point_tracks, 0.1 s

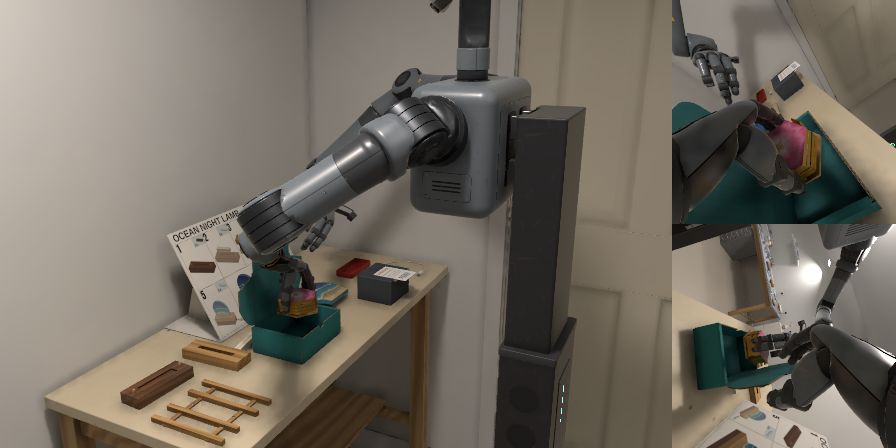R -73 55 1746, -56 81 -17, 22 -5 -97, 53, tips 16 12 124, 27 82 125, 6 81 125, -13 40 67. L -94 180 1608, 8 92 38, -47 37 -80, 85, tips 16 3 124, 28 -99 125, 6 -98 125, -14 -43 56. Base. Camera 762, -2 -96 -29
0: (332.7, 207.3, 1.767)
1: (304.7, 244.2, 1.781)
2: (309.8, 243.6, 1.711)
3: (0.016, 0.012, 0.124)
4: (0.027, 0.082, 0.125)
5: (0.006, 0.081, 0.125)
6: (-0.013, 0.040, 0.067)
10: (291.3, 252.6, 1.561)
11: (284.7, 307.4, 1.566)
12: (307.2, 287.5, 1.649)
13: (0.016, 0.003, 0.124)
14: (0.028, -0.099, 0.125)
15: (0.006, -0.098, 0.125)
16: (-0.014, -0.043, 0.056)
base: (0.000, 0.000, 0.000)

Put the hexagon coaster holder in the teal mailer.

0: (332.9, 207.3, 1.766)
1: (304.9, 244.2, 1.780)
2: (310.0, 243.6, 1.709)
4: (0.027, 0.081, 0.125)
10: (290.6, 252.9, 1.571)
11: (285.5, 305.7, 1.582)
12: (304.8, 288.5, 1.654)
13: (0.018, -0.029, 0.125)
14: (0.028, -0.084, 0.127)
15: (0.005, -0.081, 0.125)
16: (-0.013, -0.043, 0.056)
